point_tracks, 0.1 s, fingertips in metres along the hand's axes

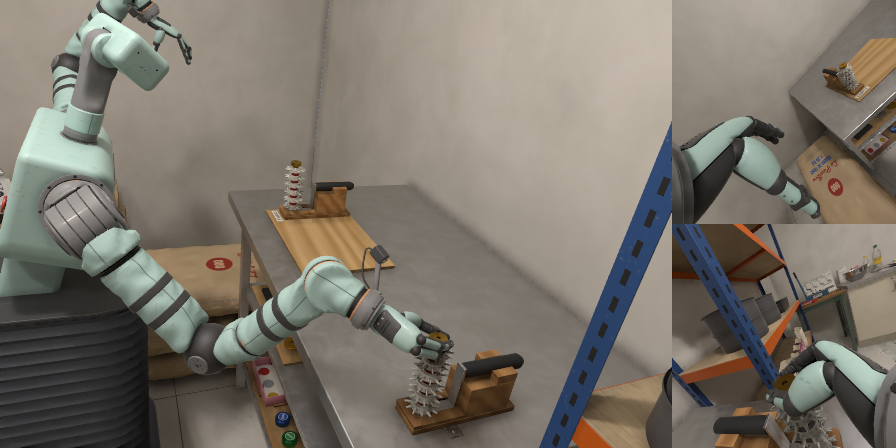R 167 181 755, 87 32 37, 21 44 -88, 3, tips 15 24 103, 15 40 102, 5 40 52. L -469 -464 1420, -12 90 43, -92 7 -39, 81, tips 13 10 103, 18 -89 104, 3 -89 105. Base. Camera 619, 11 -90 -43
0: (379.1, 323.6, 0.711)
1: (443.2, 338.5, 0.765)
2: (449.5, 348.5, 0.745)
3 thumb: (0.015, 0.024, 0.103)
4 index: (0.015, 0.040, 0.102)
5 middle: (0.005, 0.040, 0.052)
10: (168.0, 13.2, 1.369)
11: (150.2, 57.7, 1.401)
12: (187.5, 59.9, 1.440)
13 thumb: (0.013, 0.010, 0.103)
14 index: (0.018, -0.089, 0.104)
15 middle: (0.003, -0.089, 0.105)
base: (0.000, 0.000, 0.000)

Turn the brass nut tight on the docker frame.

0: (378.4, 322.4, 0.711)
1: (443.5, 338.6, 0.763)
2: (448.7, 347.3, 0.745)
3 thumb: (0.015, 0.035, 0.099)
4 index: (0.016, 0.033, 0.099)
5 middle: (0.005, 0.039, 0.053)
10: (167.8, 13.1, 1.369)
11: (150.0, 57.7, 1.400)
12: (187.3, 59.8, 1.440)
